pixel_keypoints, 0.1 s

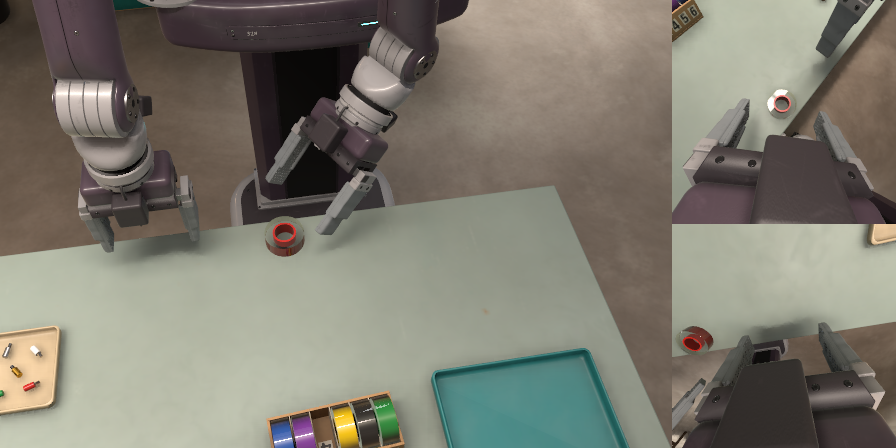R -229 10 805, 0 57 82, -99 13 -9, 94. L -43 -31 832, -55 77 32, -63 -63 44, 94. Camera 727, 0 -57 -82

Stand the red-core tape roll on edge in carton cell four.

R290419500361502500269520500 L518348499439423499494505500
